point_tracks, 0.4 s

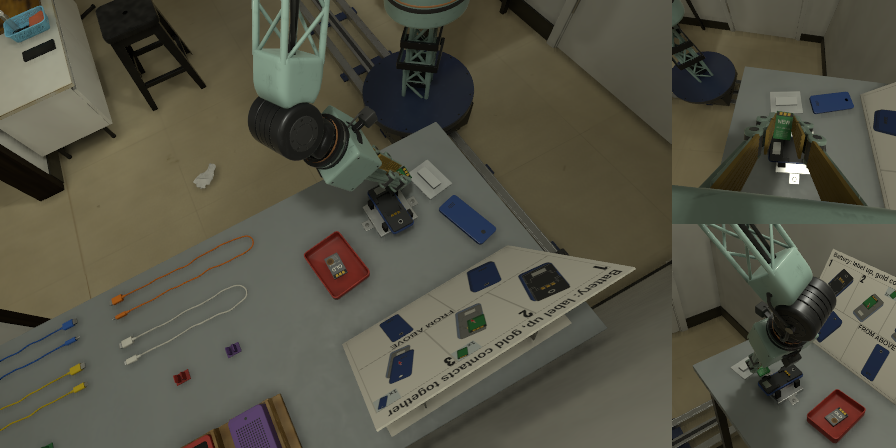R 131 -111 812, 61 10 79, 41 81 -42, 32. Base. Camera 1569, -13 -40 -91
0: (364.8, 159.7, 0.718)
1: (388.7, 164.0, 0.824)
2: (400.2, 181.8, 0.801)
base: (0.000, 0.000, 0.000)

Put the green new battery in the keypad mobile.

0: (363.6, 151.4, 0.717)
1: (392.4, 170.3, 0.813)
2: (392.3, 187.3, 0.797)
